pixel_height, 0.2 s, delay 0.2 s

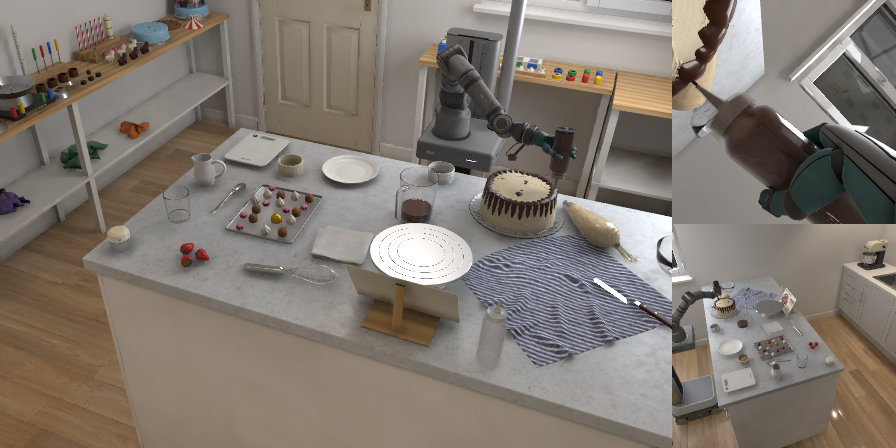R 688 919 1696, 28 4 -96, 96 0 28, 30, tips 13 18 104, 18 65 105, 4 56 105. Base. Camera 1162, 1 57 82, 100 -1 0

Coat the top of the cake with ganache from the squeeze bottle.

R565157243500500500486t500506500i500497500m500499500 B500500500
